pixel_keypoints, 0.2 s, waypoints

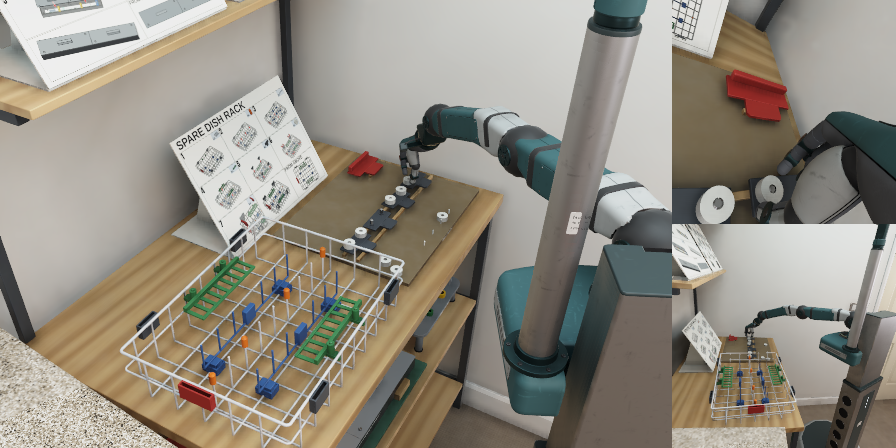R 190 -128 1798, -1 83 56, -30 -54 79, 20, tips 15 22 124, 15 72 125, 6 44 74. Base. Camera 998, 0 -81 -58

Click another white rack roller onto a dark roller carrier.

R575368502573433504568425501t500500500i500500500m500500500 B500500500
